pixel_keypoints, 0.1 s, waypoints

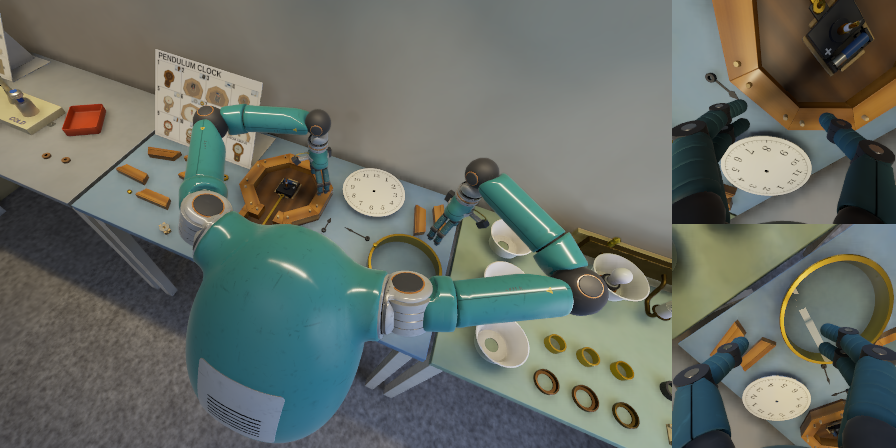R 317 18 918, -7 57 82, -76 49 -41, 80, tips 0 -49 145, 12 48 147, -12 48 147. L -61 -147 1067, -5 56 82, -34 -79 52, 79, tips 0 49 145, 12 -48 147, -12 -47 146. Base. Camera 907, 7 -56 -82

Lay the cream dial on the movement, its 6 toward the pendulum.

R617463531612486531591515526t500500500i500500500m500500500 L488389517485414515489443518t500500500i500500500m500500500 B500500500
